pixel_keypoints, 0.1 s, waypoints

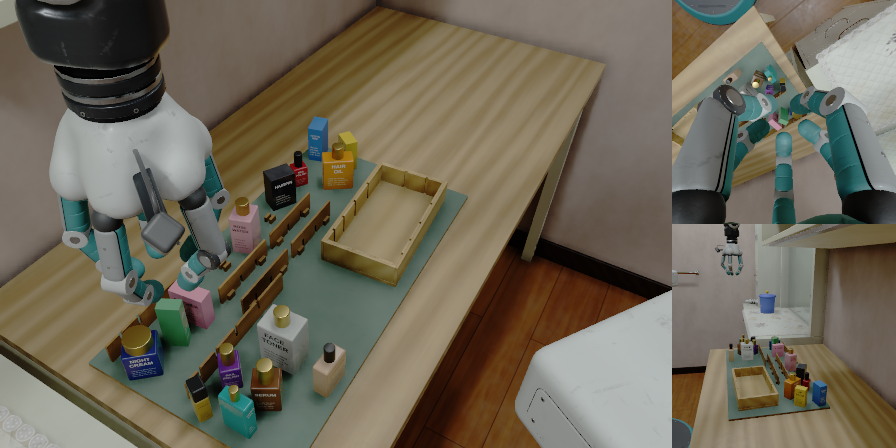R -136 31 471, -1 73 68, -87 -34 35, 31, tips 0 -24 146, 22 -7 146, 13 19 146, -14 19 146, -22 -7 146. Base. Camera 1545, 1 -73 -69

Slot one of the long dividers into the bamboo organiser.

R299407535359601530306565531t500500500i500500500m500500500r499500500l500500500
